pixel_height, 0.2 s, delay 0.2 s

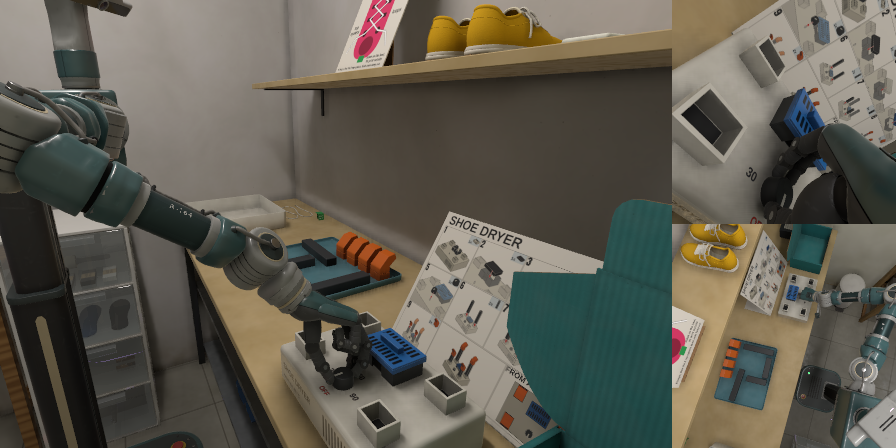R 2 402 528, 17 92 -34, 88 1 48, 23, tips 16 30 123, 23 66 125, 6 68 124, -10 43 56, -22 42 51. Base. Camera 497, 0 30 96, 100 1 0

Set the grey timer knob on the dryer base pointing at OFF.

R339371094500500500501t500499500i500501500m500501500r500500500l501499500 B500500500
